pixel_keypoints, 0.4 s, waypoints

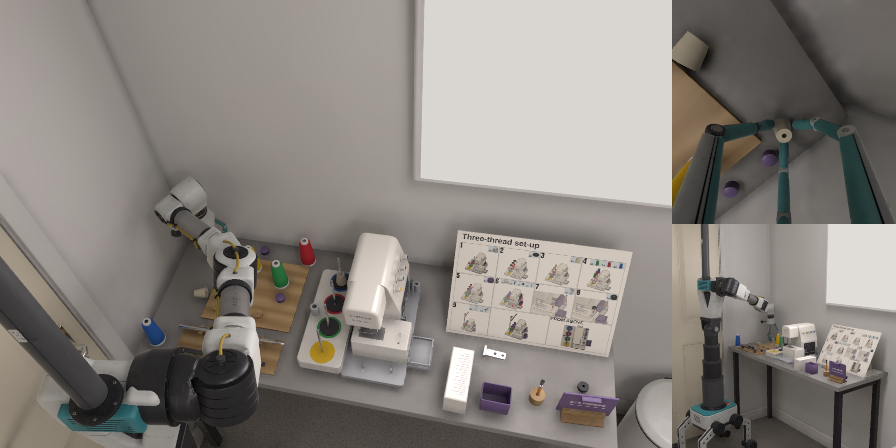R -384 76 1927, 6 54 84, -12 -83 54, 31, tips 0 -23 199, 19 11 200, -19 11 199. Base. Camera 2281, -9 -63 -77

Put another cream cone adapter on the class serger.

R368504500378540503377529497t500509500i492496500m507497500 B500500500
